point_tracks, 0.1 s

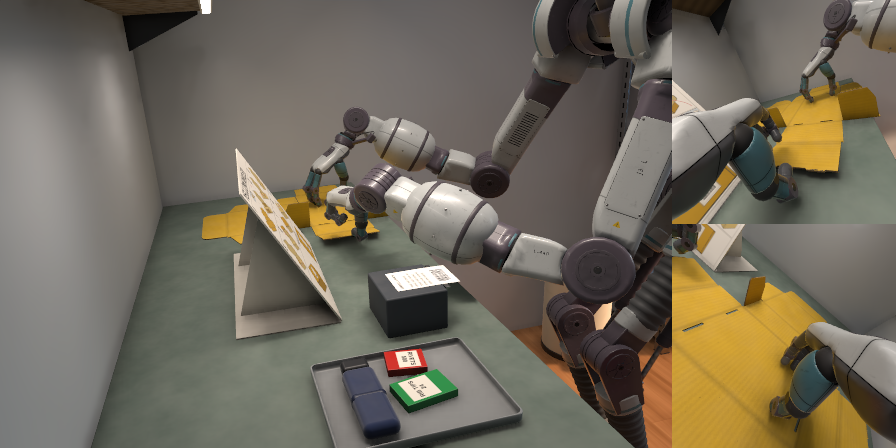R -19 -81 1675, 7 94 33, -91 20 -37, 63, tips 21 16 154, 30 99 155, 5 100 154. L 24 12 1359, -2 71 70, 68 53 -52, 26, tips 24 -26 133, 25 -90 135, 8 -54 93. Base. Camera 489, -8 -94 -32
0: (326.1, 159.6, 1.635)
1: (340.8, 194.8, 1.691)
2: (316.7, 199.5, 1.660)
3: (0.021, 0.016, 0.154)
4: (0.030, 0.099, 0.155)
5: (0.005, 0.100, 0.154)
10: (346.1, 192.1, 1.275)
11: (350.7, 232.6, 1.347)
12: (338.2, 223.0, 1.371)
13: (0.024, -0.026, 0.133)
14: (0.025, -0.090, 0.135)
15: (0.008, -0.054, 0.093)
base: (0.000, 0.000, 0.000)

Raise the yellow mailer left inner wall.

0: (326.7, 163.6, 1.639)
1: (340.9, 198.8, 1.693)
2: (317.8, 203.3, 1.664)
3: (0.028, 0.019, 0.154)
4: (0.029, 0.098, 0.155)
10: (346.1, 199.3, 1.281)
11: (350.6, 239.3, 1.353)
12: (338.2, 229.7, 1.377)
14: (0.024, -0.090, 0.135)
15: (0.009, -0.054, 0.093)
